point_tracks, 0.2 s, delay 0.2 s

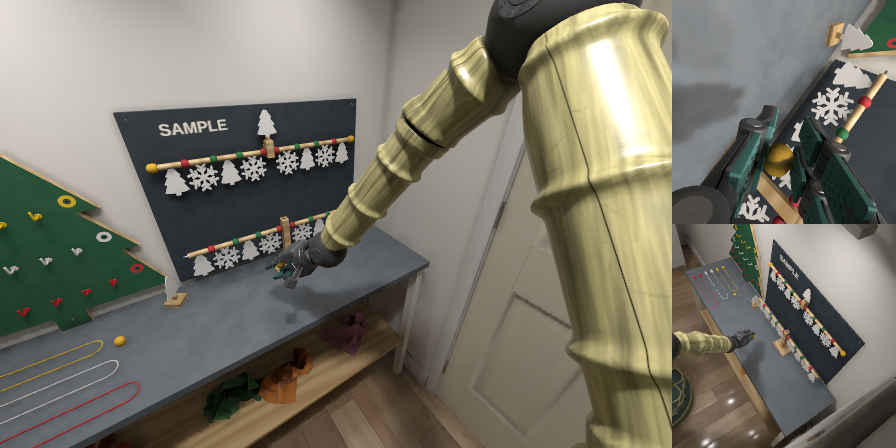R -167 125 751, -65 30 70, -58 -79 -19, 23. Base. Head -6 30. Camera 653, 0 -86 -50
0: (300.2, 257.6, 0.667)
1: (281.9, 271.8, 0.755)
2: (272.6, 260.4, 0.747)
base: (0.000, 0.000, 0.000)
head: (-0.105, 0.526)

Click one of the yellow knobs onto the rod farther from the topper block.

0: (299.7, 257.6, 0.666)
1: (280.2, 270.3, 0.754)
2: (273.4, 261.9, 0.748)
base: (0.000, 0.000, 0.001)
head: (-0.106, 0.526)
